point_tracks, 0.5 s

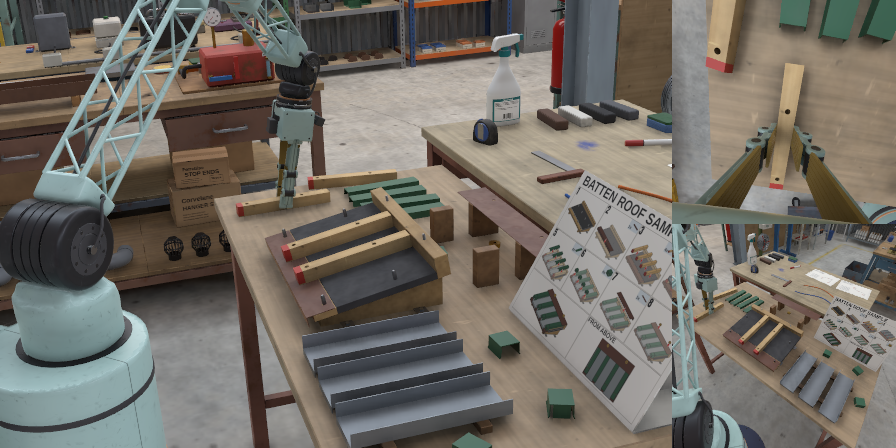R -132 -70 2248, -11 94 33, 30 35 -89, 27. Base. Camera 816, -6 -92 -38
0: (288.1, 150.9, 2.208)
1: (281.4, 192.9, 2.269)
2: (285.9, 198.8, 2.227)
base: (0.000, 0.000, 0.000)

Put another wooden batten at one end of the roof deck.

0: (293.7, 141.7, 2.129)
1: (289.1, 186.0, 2.187)
2: (292.7, 190.8, 2.154)
